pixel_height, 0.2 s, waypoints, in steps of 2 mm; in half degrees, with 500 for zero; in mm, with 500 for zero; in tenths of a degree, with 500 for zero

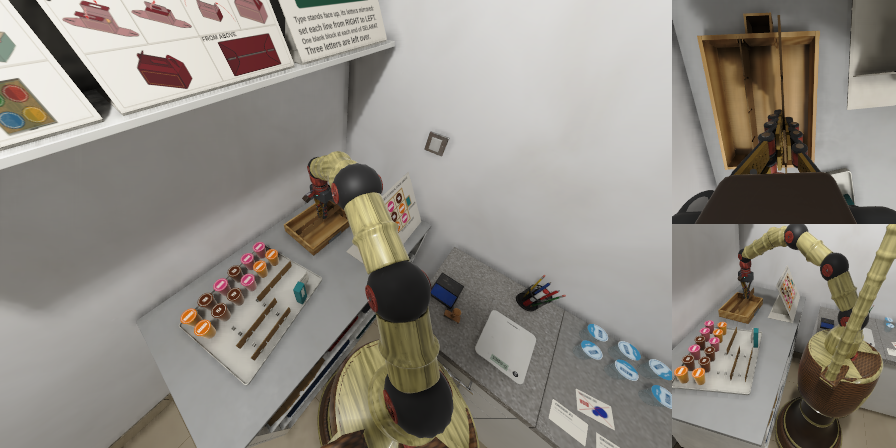R -58 793 744, 3 100 3, 73 0 -69, 2. Base. Camera 1748, 0 76 65, 100 0 0

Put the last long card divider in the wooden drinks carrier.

R323215469501501500498 B500500500
